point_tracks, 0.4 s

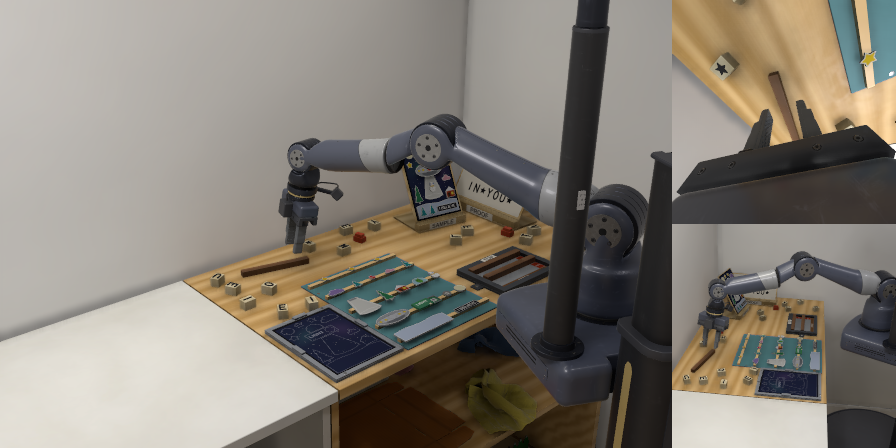R -100 46 1893, -16 90 41, 43 44 -79, 37. Base. Camera 844, -1 -92 -39
0: (299.7, 196.3, 1.843)
1: (288.2, 237.3, 1.915)
2: (297.5, 248.2, 1.870)
base: (0.000, 0.000, 0.000)

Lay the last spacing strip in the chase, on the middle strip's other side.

0: (298.0, 208.9, 1.861)
1: (286.6, 249.0, 1.933)
2: (295.8, 260.1, 1.888)
